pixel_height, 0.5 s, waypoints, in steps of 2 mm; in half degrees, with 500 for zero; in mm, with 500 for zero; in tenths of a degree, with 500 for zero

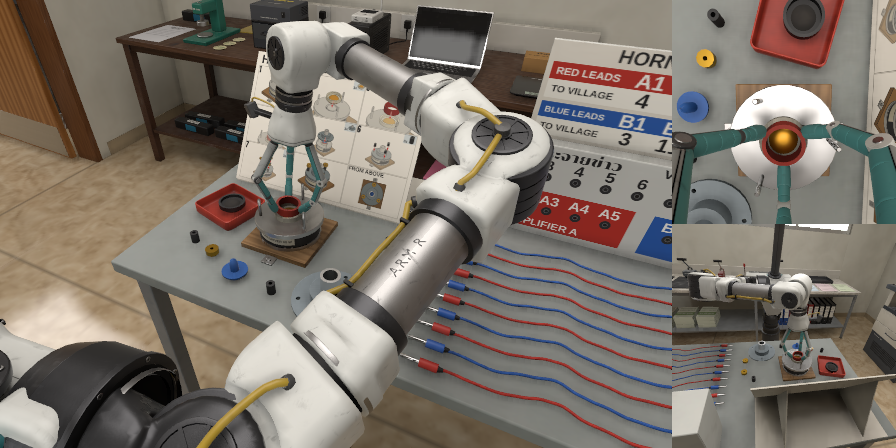R -91 481 689, -11 99 5, 82 6 57, 44, tips 0 -28 199, 24 14 199, -25 14 199. Base. Camera 1385, 0 61 79, 100 0 0

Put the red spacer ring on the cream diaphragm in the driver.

R288204449496500492485t500506498i493496498m509495498 B500500500
